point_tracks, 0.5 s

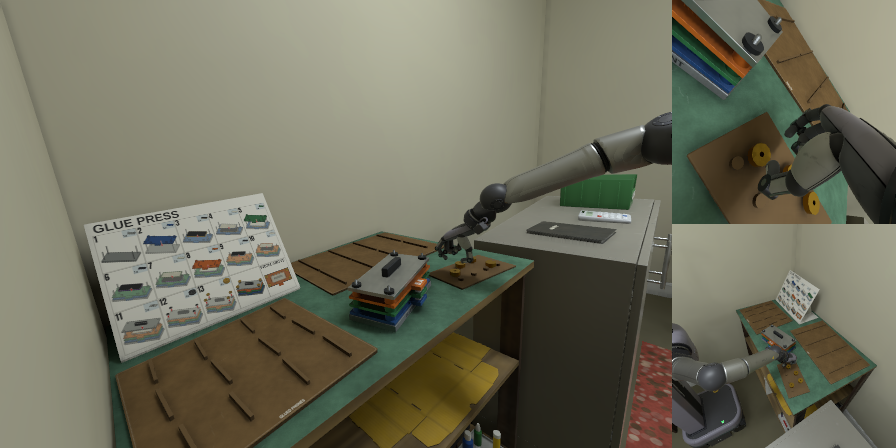R 319 102 810, 10 97 23, -69 -10 72, 22, tips 14 15 91, 14 64 92, 5 37 62, -8 34 55. Base. Camera 366, -10 -97 -24
0: (452.9, 217.7, 0.783)
1: (461.0, 262.5, 0.795)
2: (445.8, 259.5, 0.826)
3: (0.014, 0.015, 0.091)
4: (0.014, 0.064, 0.092)
5: (0.005, 0.037, 0.062)
6: (-0.008, 0.034, 0.055)
base: (0.000, 0.000, 0.000)

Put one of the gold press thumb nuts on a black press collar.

0: (453.9, 230.2, 0.787)
1: (462.0, 274.6, 0.799)
2: (446.8, 271.2, 0.829)
